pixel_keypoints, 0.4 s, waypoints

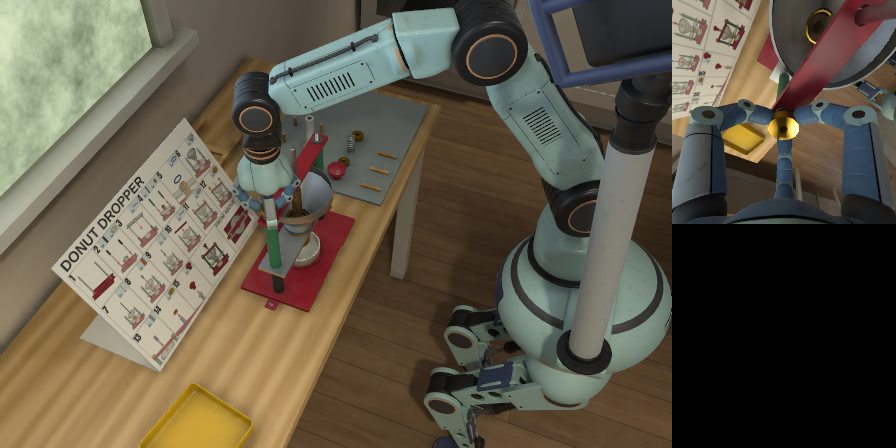R -122 -20 1153, 0 65 76, 94 25 -21, 26, tips 0 -22 131, 18 10 132, -18 11 132. Base. Camera 1120, 0 -64 -77

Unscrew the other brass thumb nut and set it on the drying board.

R428410498425478495442482501t500504497i493495496m508498497 B500500500
